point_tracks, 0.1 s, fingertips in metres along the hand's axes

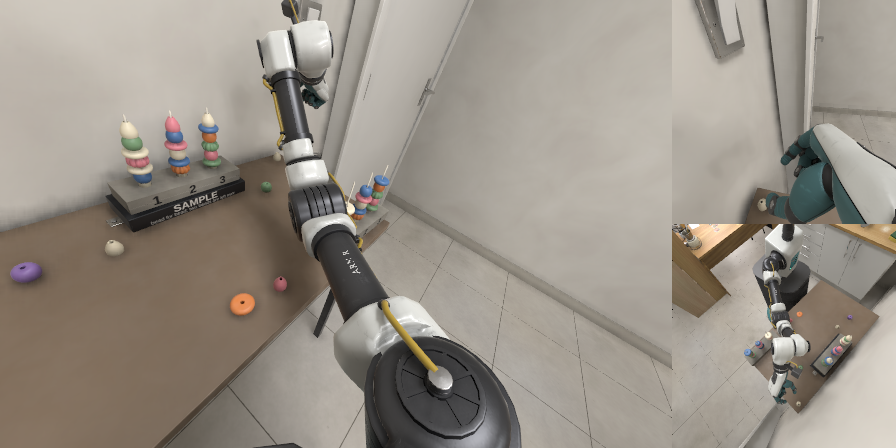R -109 -345 670, -65 20 74, 64 -37 67, 24, tips 15 20 124, 15 74 126, 7 43 74, -10 40 66, -21 39 59. Base. Head -60 33. Camera 426, 23 -74 -63
0: (321.6, 68.0, 0.582)
1: (289.0, 97.5, 0.655)
2: (301.0, 97.1, 0.685)
3 thumb: (0.015, 0.020, 0.124)
4 index: (0.015, 0.074, 0.126)
5 middle: (0.007, 0.043, 0.074)
6 ring: (-0.010, 0.040, 0.066)
7 little: (-0.021, 0.039, 0.059)
base: (0.000, 0.000, 0.000)
head: (-1.050, 0.568)

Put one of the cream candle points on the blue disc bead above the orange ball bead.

0: (320.8, 70.5, 0.586)
1: (288.5, 99.5, 0.660)
2: (300.5, 99.0, 0.689)
4 index: (0.015, 0.074, 0.125)
5 middle: (0.006, 0.043, 0.074)
